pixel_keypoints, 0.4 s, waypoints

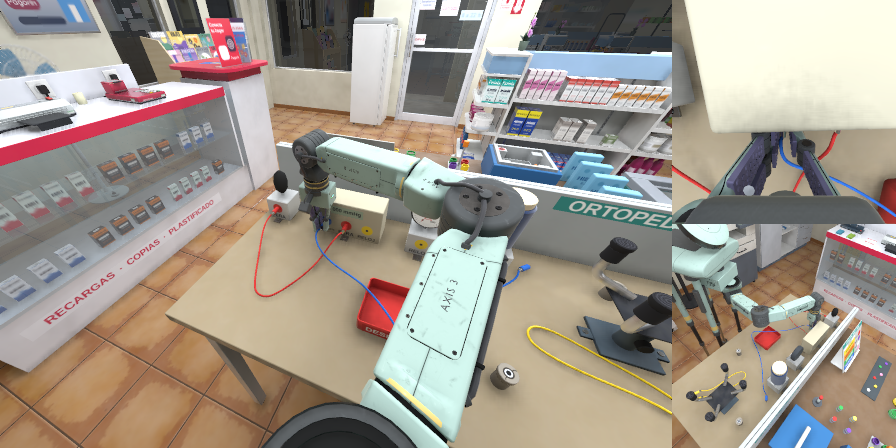R -42 2 718, 5 70 71, 92 25 -31, 12. Base. Camera 517, 0 -76 -64

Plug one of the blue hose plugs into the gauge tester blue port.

R484447512483496497489499503 B500500500
